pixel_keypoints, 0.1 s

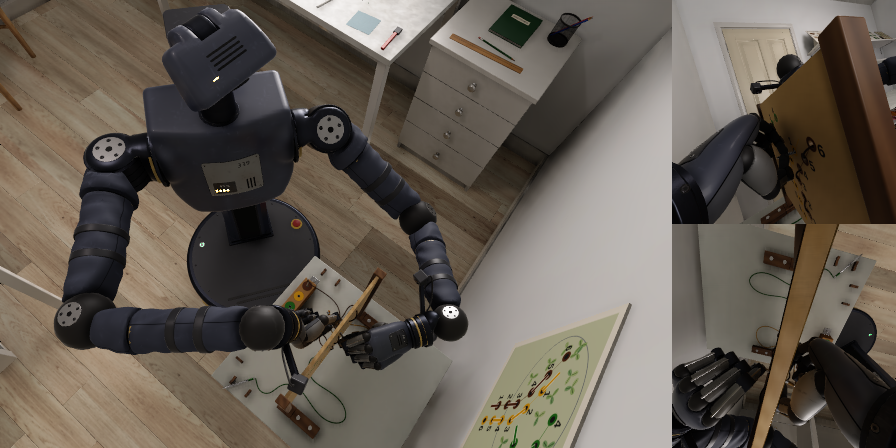R -2 203 831, 79 -18 59, -41 55 72, 8, tips 17 31 107, 18 63 108, 6 43 74, -10 40 66, -21 39 59. L 11 240 817, -83 25 49, 49 -7 87, 0, tips 18 -38 106, 19 -52 108, 6 -44 64, -10 -42 57, -21 -41 52. Base. Camera 1791, 9 -44 -89

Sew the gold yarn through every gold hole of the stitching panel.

R448676499501641496495650502t500500499i500500500m500500500r500500500l500500499 L565667499515681498510688491t501498499i500502498m500500501r500500500l500500500 B500500500
